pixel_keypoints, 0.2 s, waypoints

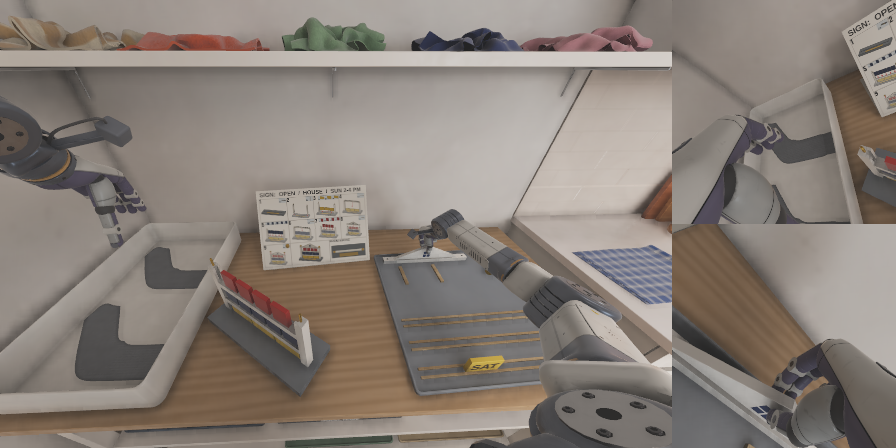R 353 96 871, 21 79 58, -9 -58 81, 8, tips 15 35 125, 24 58 125, 6 57 126, -10 40 62, -21 40 56. L -386 -4 415, 0 82 57, 37 53 -76, 96, tips 15 12 123, 21 -106 124, 4 -106 125, -13 -107 122, -28 -104 102. Base. Head -22 35. Camera 645, 0 -82 -57

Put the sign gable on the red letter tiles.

R589494479589533486587529475t501513496i499495498m499494497r500500496l500500497 L251398499 B500500500
